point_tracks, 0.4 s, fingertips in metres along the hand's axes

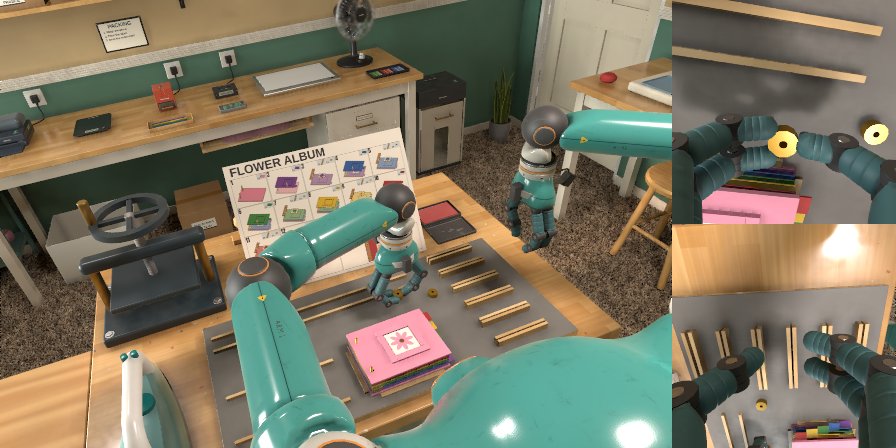R 369 26 941, 9 80 59, 34 54 -77, 30, tips 0 -24 145, 12 23 146, -12 23 147. L 128 151 985, 10 80 59, 90 -33 29, 12, tips 0 17 130, 12 -12 131, -12 -12 131. Base. Camera 1638, -10 -80 -59
0: (532.8, 184.2, 0.870)
1: (515.2, 229.2, 0.961)
2: (531.4, 243.3, 0.922)
3 thumb: (0.000, -0.024, 0.145)
4 index: (0.012, 0.023, 0.146)
5 middle: (-0.012, 0.023, 0.147)
10: (395.7, 251.5, 0.914)
11: (403.8, 293.4, 0.990)
12: (390.6, 299.2, 0.981)
13 thumb: (0.000, 0.017, 0.130)
14 index: (0.012, -0.012, 0.131)
15 middle: (-0.012, -0.012, 0.131)
base: (0.000, 0.000, 0.000)

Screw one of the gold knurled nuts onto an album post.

0: (532.8, 184.3, 0.870)
1: (515.1, 229.2, 0.961)
2: (531.4, 243.3, 0.922)
10: (387.5, 254.9, 0.859)
11: (393.3, 299.5, 0.934)
12: (386.4, 305.1, 0.924)
13 thumb: (0.000, 0.014, 0.129)
14 index: (0.012, -0.010, 0.130)
15 middle: (-0.012, -0.009, 0.130)
